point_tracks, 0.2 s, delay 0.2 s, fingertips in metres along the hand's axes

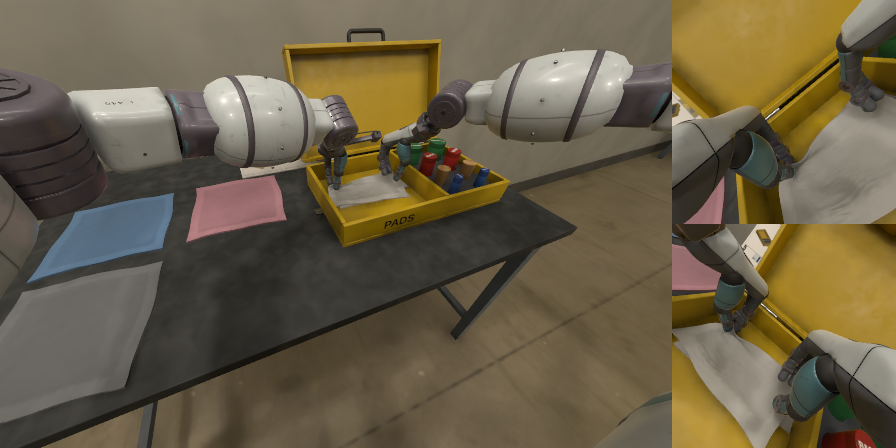R 178 -165 733, -1 74 67, -57 -55 60, 25, tips 21 35 153, 30 81 154, 6 81 154. L -3 -134 736, 1 74 67, 20 66 -73, 0, tips 23 -46 154, 31 -66 156, 6 -66 151. Base. Head -22 42. Camera 435, 0 -74 -67
0: (397.8, 133.9, 0.652)
1: (395.8, 174.5, 0.720)
2: (385.6, 168.6, 0.747)
3 thumb: (0.021, 0.035, 0.153)
4 index: (0.030, 0.081, 0.154)
5 middle: (0.006, 0.081, 0.154)
10: (333.8, 144.8, 0.655)
11: (334.8, 182.7, 0.728)
12: (333.5, 179.5, 0.743)
13 thumb: (0.023, -0.046, 0.154)
14 index: (0.031, -0.066, 0.156)
15 middle: (0.006, -0.066, 0.151)
base: (0.000, 0.000, 0.000)
head: (-0.384, 0.734)

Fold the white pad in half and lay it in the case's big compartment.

0: (396.7, 140.9, 0.665)
1: (394.9, 180.2, 0.732)
2: (384.9, 174.2, 0.759)
3 thumb: (0.021, 0.036, 0.153)
10: (333.6, 144.9, 0.656)
11: (334.5, 182.8, 0.729)
12: (333.3, 179.6, 0.744)
13 thumb: (0.026, -0.083, 0.137)
14 index: (0.028, -0.038, 0.143)
15 middle: (0.007, -0.063, 0.150)
head: (-0.382, 0.734)
